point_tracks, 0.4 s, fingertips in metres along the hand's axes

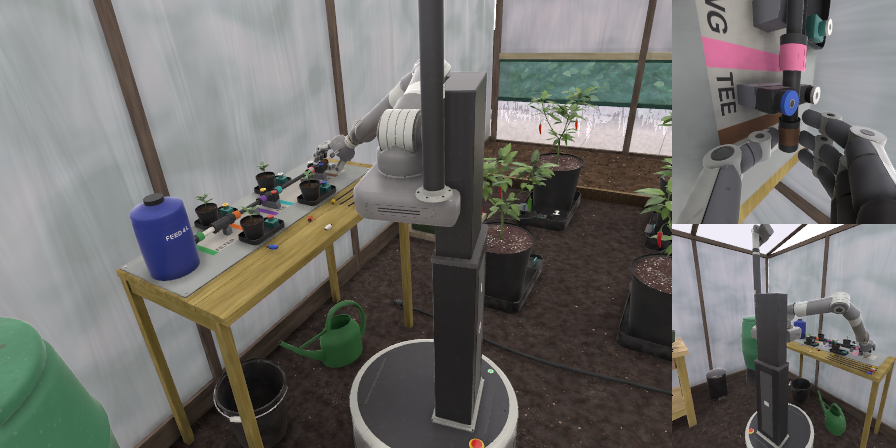R -42 -267 2094, -57 38 73, -57 -82 -2, 22, tips 0 -17 177, 30 32 178, 0 28 177, -30 32 178. Base. Camera 794, -11 -88 -47
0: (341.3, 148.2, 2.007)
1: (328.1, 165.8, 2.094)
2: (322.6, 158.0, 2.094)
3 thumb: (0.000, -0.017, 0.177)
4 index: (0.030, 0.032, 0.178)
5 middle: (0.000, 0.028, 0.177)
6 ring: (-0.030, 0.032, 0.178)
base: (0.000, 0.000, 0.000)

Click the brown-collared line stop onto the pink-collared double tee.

0: (341.3, 148.2, 2.007)
1: (328.9, 166.9, 2.094)
2: (321.9, 156.9, 2.094)
3 thumb: (0.000, -0.025, 0.177)
4 index: (0.030, 0.039, 0.178)
5 middle: (0.000, 0.035, 0.177)
6 ring: (-0.030, 0.039, 0.178)
